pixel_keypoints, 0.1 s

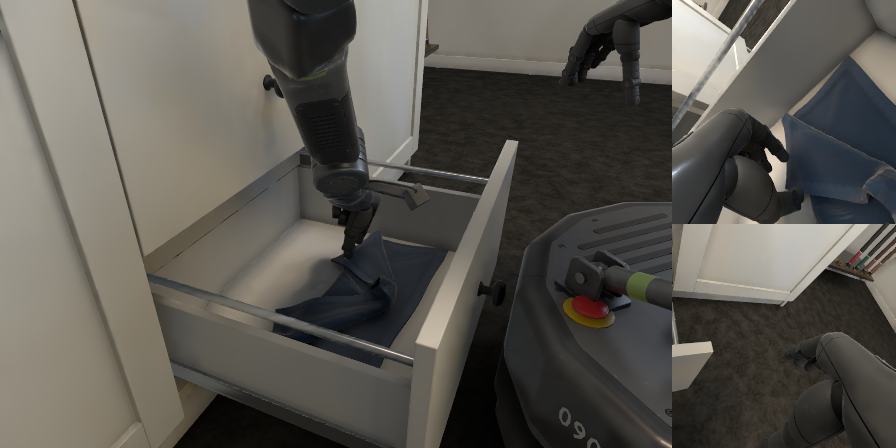R 381 -199 688, 2 87 50, -34 -46 82, 96, tips 15 -12 123, 21 106 124, 4 106 125, -13 107 122, -28 104 102. L 30 33 767, -14 81 57, -39 48 -78, 17, tips 15 -24 124, 15 -70 126, 7 -43 74, -10 -40 66, -21 -39 60. Camera 568, -2 -87 -50

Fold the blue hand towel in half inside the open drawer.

R782159500 L532442528510538532518523525t500500500i500500500m500500500r500500500l501500499
